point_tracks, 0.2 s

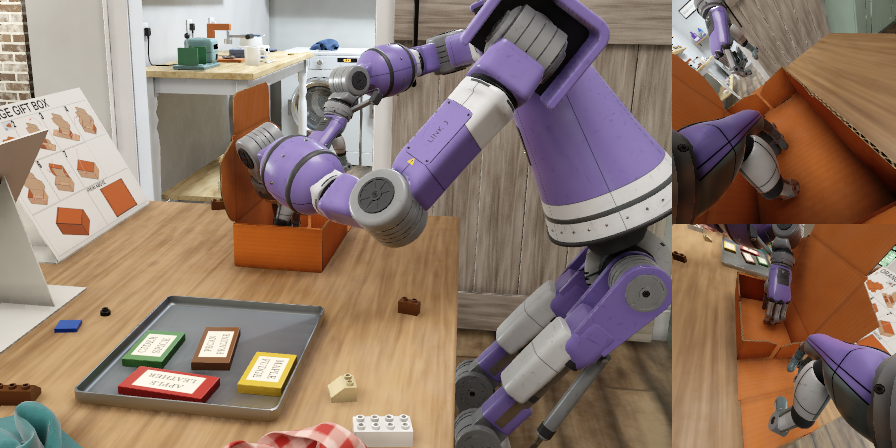R -11 -93 1645, 15 95 28, -74 29 -60, 26, tips 16 19 106, 16 76 109, 6 43 74, -10 40 66. L -94 37 1446, -2 97 24, -20 23 -95, 47, tips 15 -15 124, 21 -78 125, 4 -78 125, -12 -78 121. Base. Camera 1248, 1 -96 -29
0: (321.6, 124.8, 1.612)
1: (338.0, 177.1, 1.659)
2: (322.0, 182.6, 1.632)
3: (0.016, 0.019, 0.106)
4: (0.016, 0.076, 0.109)
5: (0.006, 0.043, 0.074)
6: (-0.010, 0.040, 0.066)
10: (285.7, 180.0, 1.417)
11: (280.3, 247.2, 1.414)
12: (289.8, 238.2, 1.478)
13: (0.015, -0.015, 0.124)
14: (0.021, -0.078, 0.125)
15: (0.004, -0.078, 0.125)
16: (-0.012, -0.078, 0.121)
base: (0.000, 0.000, 0.000)

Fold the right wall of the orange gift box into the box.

0: (322.6, 126.7, 1.628)
1: (334.8, 179.2, 1.678)
2: (321.0, 184.2, 1.644)
3: (0.016, 0.018, 0.106)
4: (0.016, 0.076, 0.107)
10: (286.8, 184.3, 1.420)
11: (281.1, 251.5, 1.413)
12: (290.9, 242.9, 1.479)
13: (0.015, -0.016, 0.124)
14: (0.023, -0.082, 0.126)
16: (-0.013, -0.078, 0.121)
